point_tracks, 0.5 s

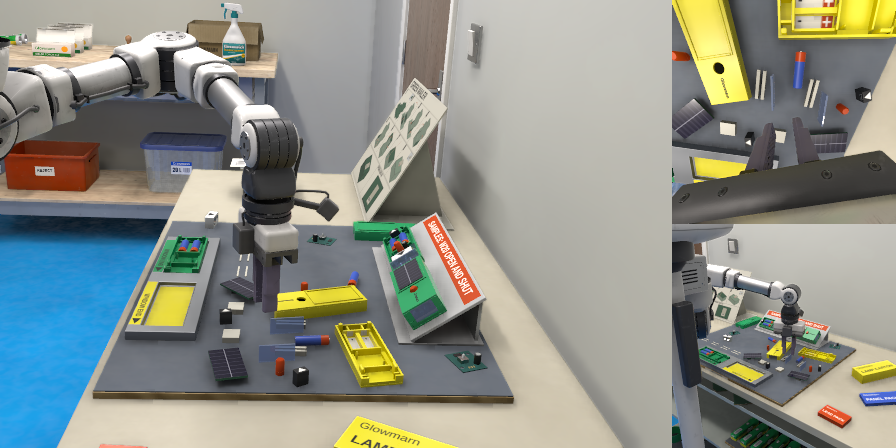R -100 105 1024, -6 94 34, 44 33 -84, 24. Base. Camera 1346, 5 -94 -33
0: (266.7, 217.3, 0.983)
1: (259.0, 290.8, 1.043)
2: (270.0, 303.7, 1.006)
base: (0.000, 0.000, 0.000)

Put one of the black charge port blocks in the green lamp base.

0: (302.0, 255.6, 0.893)
1: (290.1, 334.7, 0.950)
2: (307.5, 349.5, 0.916)
